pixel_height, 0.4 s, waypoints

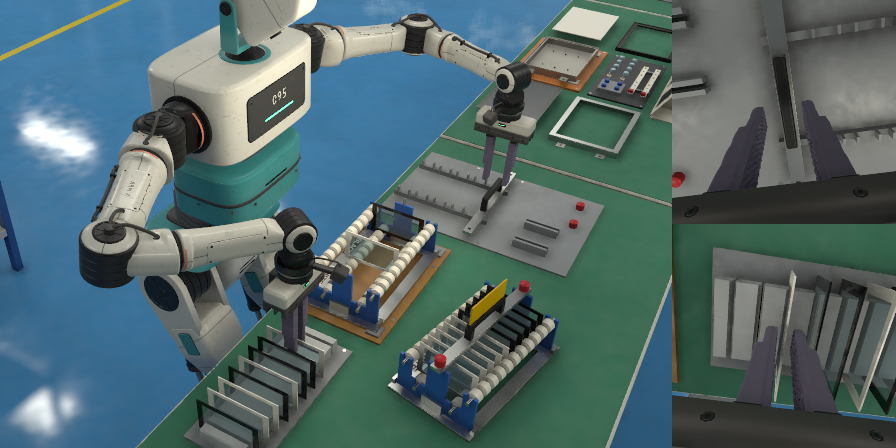R -48 1052 1051, -1 100 0, -51 0 -86, 15. L 410 1026 1589, 0 100 0, -86 0 51, 37. Base. Camera 1116, 2 60 80, 100 -3 0

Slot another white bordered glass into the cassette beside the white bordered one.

R294341063500500500485 L495176089500500500500 B500500500
